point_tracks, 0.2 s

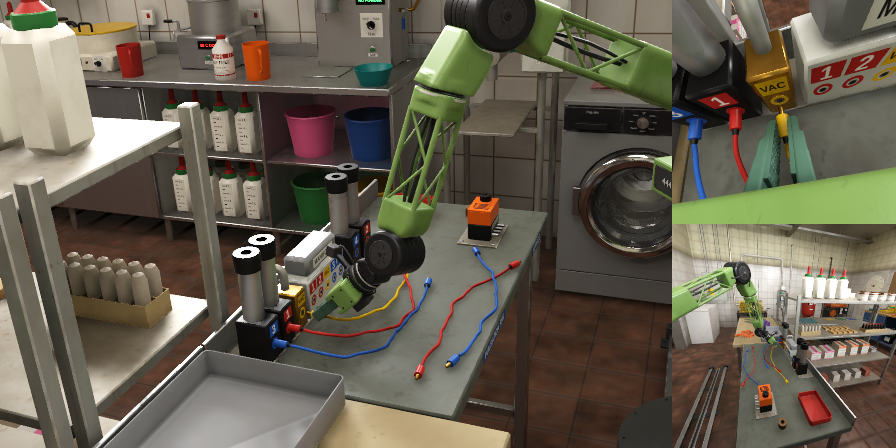R -40 187 1608, -62 55 55, 40 -38 83, 11. Base. Camera 845, -7 -92 -39
0: (352.8, 284.6, 1.541)
1: (312.5, 318.2, 1.595)
2: (318.8, 310.9, 1.621)
base: (0.000, 0.000, 0.000)

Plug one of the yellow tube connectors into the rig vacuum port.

0: (347.4, 284.4, 1.546)
1: (308.5, 316.6, 1.604)
2: (312.6, 312.0, 1.620)
